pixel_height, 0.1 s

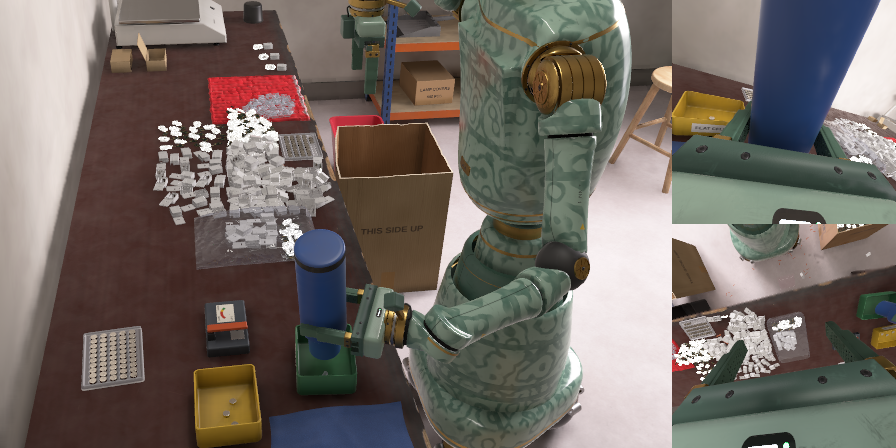R 69 546 1350, 0 100 0, 18 0 -98, 110. L -11 787 941, -97 0 24, 23 -21 95, 72. Camera 931, 2 55 84, 100 -3 0

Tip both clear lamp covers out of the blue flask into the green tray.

R363074385 L314309145500500500490
